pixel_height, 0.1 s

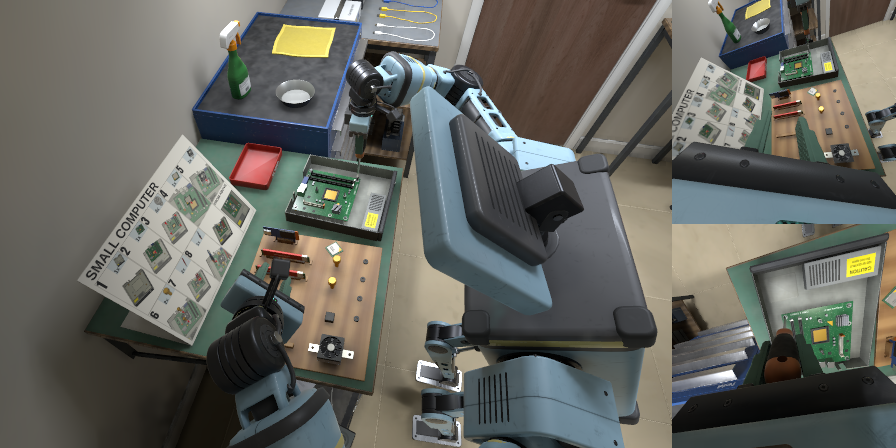R 72 744 813, 1 100 1, -23 2 -97, 33. L -103 586 310, 0 59 81, 81 47 -34, 35. Base. Camera 911, 0 81 59, 100 0 0

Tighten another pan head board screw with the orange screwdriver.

R359145163500557500467 L273276325 B500500500
